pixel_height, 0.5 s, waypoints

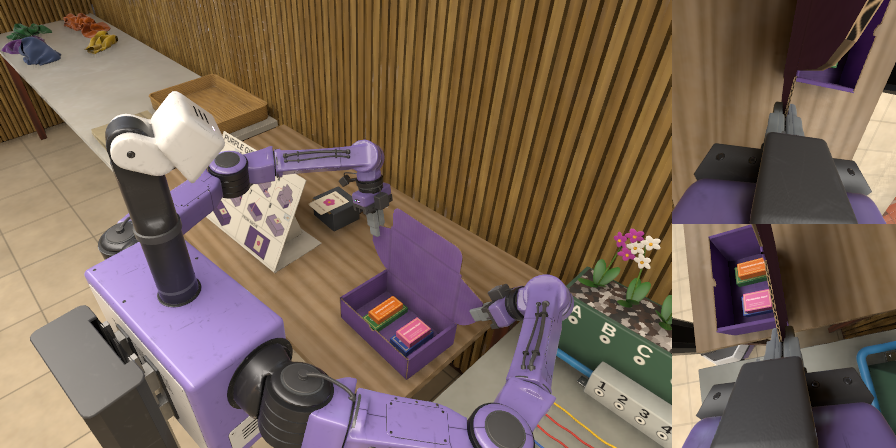R 298 873 743, -40 77 50, 79 1 61, 6. L 84 847 1016, 14 97 -19, -78 -1 -63, 6. Base. Camera 1043, -2 63 78, 100 3 0

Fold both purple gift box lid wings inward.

R462317167499577499494 L370237194501423500494 B500500500
